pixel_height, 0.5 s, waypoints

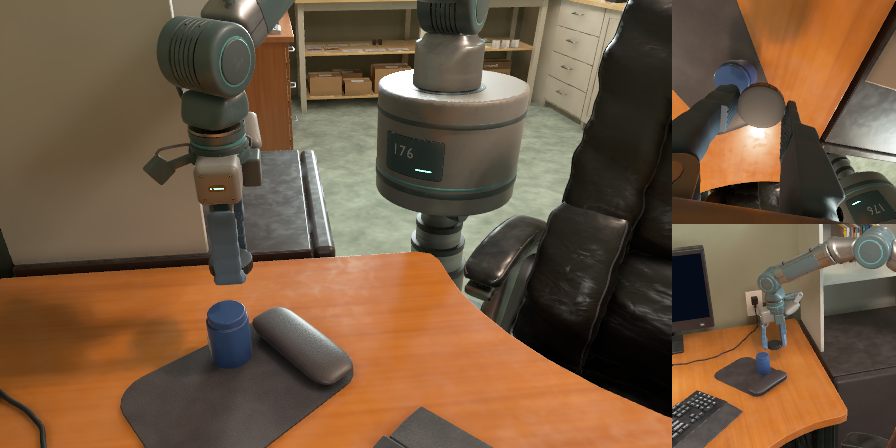R -137 350 570, -1 100 9, -10 -9 99, 54. Camera 468, 0 48 88, 100 1 0

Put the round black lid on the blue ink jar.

R213281100500435500490
